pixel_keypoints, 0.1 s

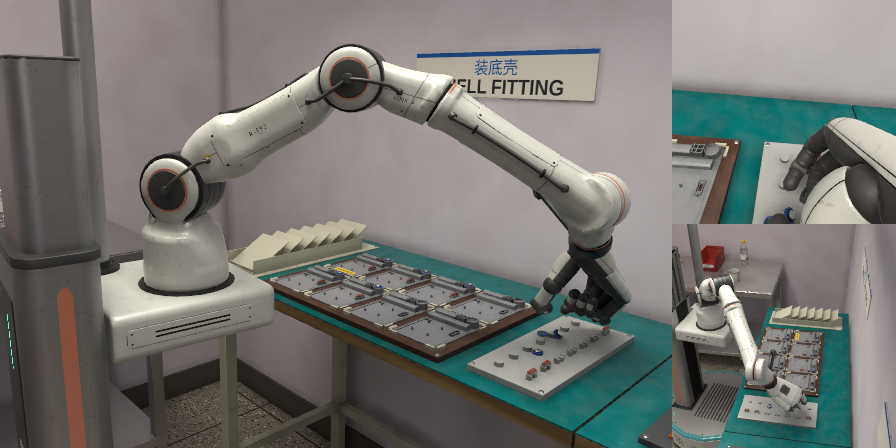R 405 169 1115, -37 78 50, 87 10 48, 16, tips 24 40 155, 25 93 156, 9 62 105, -14 57 94, -30 56 85. Base. Camera 456, 2 -97 -23

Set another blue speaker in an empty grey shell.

R765582487719652488729651488t500500500i500500500m500500500r500500500l500500500 B500500500
